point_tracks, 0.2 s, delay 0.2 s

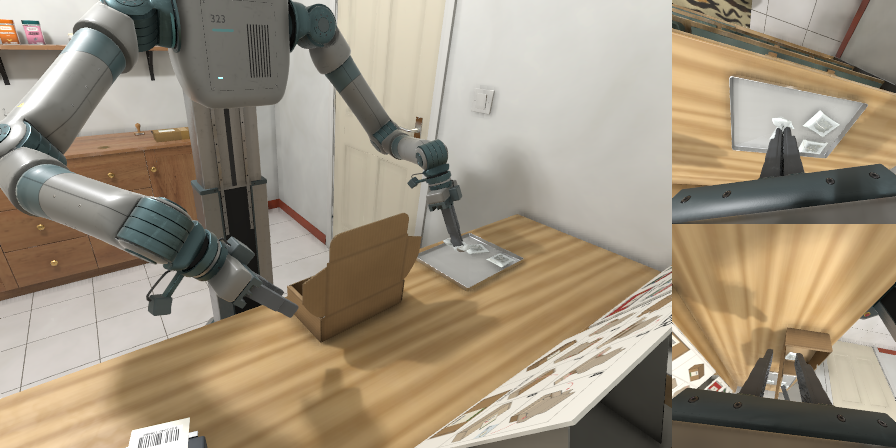R -95 137 649, 52 50 70, -60 -37 71, 40. L 348 50 1050, 33 92 19, 55 -36 75, 2. Base. Camera 567, 2 -89 -45
0: (232.9, 273.1, 0.565)
1: (289.8, 309.5, 0.627)
2: (273.0, 291.7, 0.670)
10: (444.8, 201.3, 1.028)
11: (457.6, 239.0, 1.059)
12: (455.2, 242.0, 1.042)
base: (0.000, 0.000, 0.000)

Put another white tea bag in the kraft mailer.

0: (232.6, 273.0, 0.565)
1: (289.5, 309.4, 0.627)
2: (272.7, 291.7, 0.670)
10: (437.7, 187.5, 1.006)
11: (451.1, 226.3, 1.038)
12: (448.5, 229.3, 1.020)
